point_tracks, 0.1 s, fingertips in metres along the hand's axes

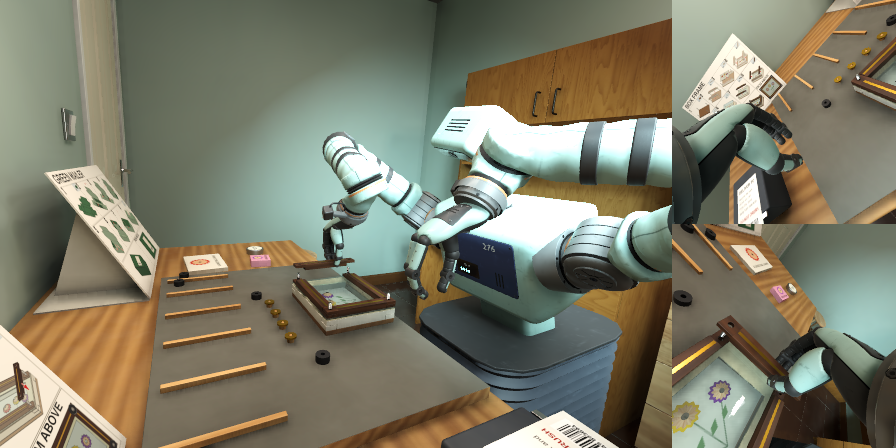R -6 80 735, -3 98 19, -44 -18 88, 15, tips 13 25 104, 17 52 106, 4 52 105. L 126 82 436, -5 98 19, 90 -4 43, 26, tips 13 -20 104, 18 -59 106, 3 -59 105. Base. Camera 1131, 5 -98 -19
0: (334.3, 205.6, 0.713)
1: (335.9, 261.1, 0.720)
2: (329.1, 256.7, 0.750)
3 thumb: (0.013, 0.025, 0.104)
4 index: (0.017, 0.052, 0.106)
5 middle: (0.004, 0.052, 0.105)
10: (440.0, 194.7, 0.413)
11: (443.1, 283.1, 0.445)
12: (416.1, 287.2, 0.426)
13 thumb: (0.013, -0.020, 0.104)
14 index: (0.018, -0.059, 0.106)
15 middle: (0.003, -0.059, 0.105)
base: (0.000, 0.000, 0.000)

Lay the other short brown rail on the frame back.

0: (334.3, 209.1, 0.713)
1: (334.4, 263.6, 0.727)
2: (330.5, 261.0, 0.745)
3 thumb: (0.014, 0.040, 0.099)
4 index: (0.017, 0.042, 0.101)
5 middle: (0.004, 0.047, 0.103)
10: (440.1, 194.7, 0.413)
11: (443.1, 283.1, 0.445)
12: (416.2, 287.2, 0.426)
13 thumb: (0.013, -0.020, 0.105)
15 middle: (0.004, -0.059, 0.105)
